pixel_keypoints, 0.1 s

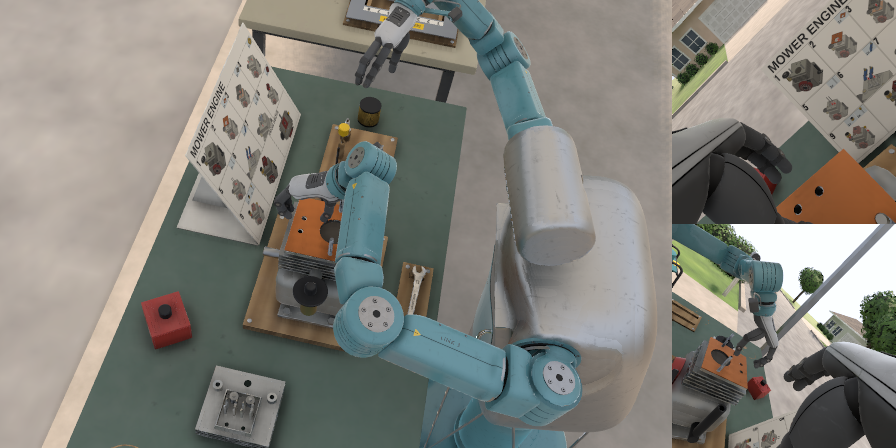R 87 -305 1518, -28 76 58, -53 38 -76, 96, tips 15 -12 123, 21 106 124, 4 106 125. L -56 -21 1452, -9 57 81, 98 21 -4, 53, tips 15 -13 124, 21 -81 125, 4 -81 125. Base. Camera 2169, 9 -58 -81

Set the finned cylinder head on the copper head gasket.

R561195500t500500500 L475416491487481492454470492t500500500i500500500m500501500
